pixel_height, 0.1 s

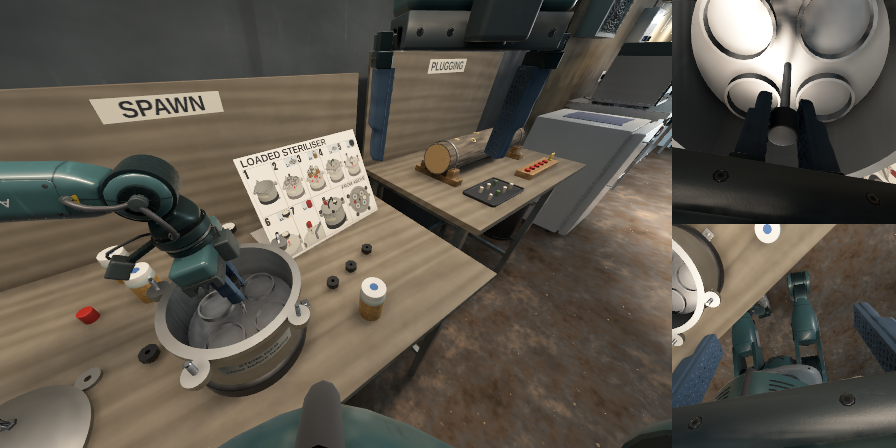R 101 71 222, 0 100 0, 100 0 5, 110. L -173 325 240, 20 98 6, -31 0 95, 21. Base. Camera 474, 0 61 80, 100 0 0

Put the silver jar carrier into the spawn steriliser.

R438144402 L238296128500500500493 B500500500
